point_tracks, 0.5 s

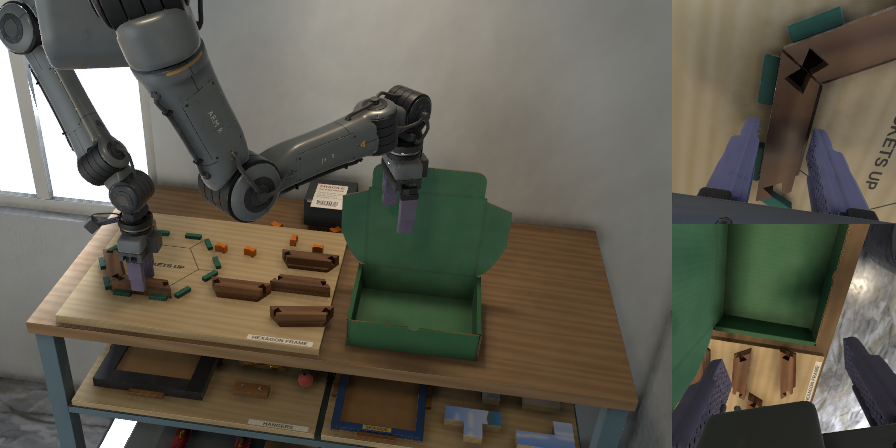R 115 -22 1439, -3 85 53, 21 52 -83, 94. L -403 113 1607, -3 85 53, 15 -52 84, 40. Base. Camera 1007, 3 -85 -53
0: (401.4, 153.7, 1.376)
1: (388.2, 196.3, 1.486)
2: (405.3, 227.3, 1.392)
10: (135.6, 228.7, 1.543)
11: (146.8, 269.2, 1.632)
12: (136.4, 285.7, 1.581)
base: (0.000, 0.000, 0.000)

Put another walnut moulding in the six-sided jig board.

0: (401.5, 153.7, 1.376)
1: (388.2, 196.3, 1.486)
2: (405.3, 227.3, 1.392)
10: (174.9, 216.9, 1.531)
11: (184.9, 256.4, 1.626)
12: (173.6, 276.6, 1.563)
